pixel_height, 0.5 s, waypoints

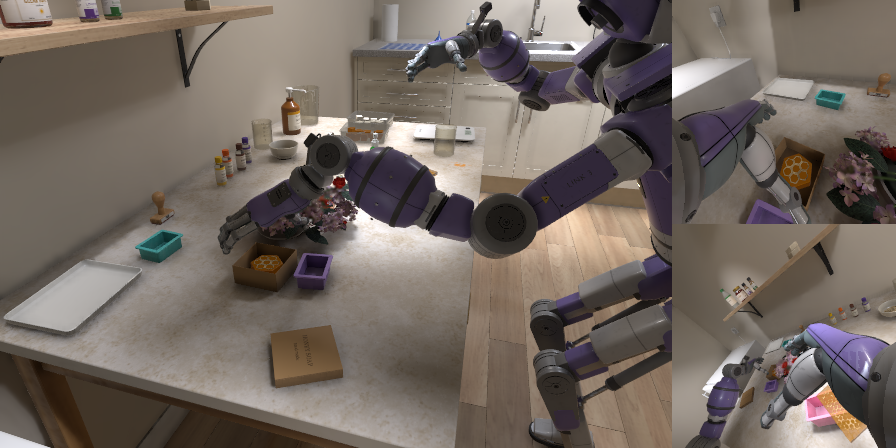R 230 183 1109, -23 34 -91, -96 4 26, 96, tips 15 -12 123, 21 106 124, 4 106 125, -13 107 122. L -146 428 770, -20 91 36, 89 2 45, 96, tips 15 35 107, 21 -128 108, 4 -129 110, -12 -129 106. Camera 526, -1 47 88, 100 2 0

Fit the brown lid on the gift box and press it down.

R436067344 L273240114520473521500t500497503i500503503m500503502r500504503
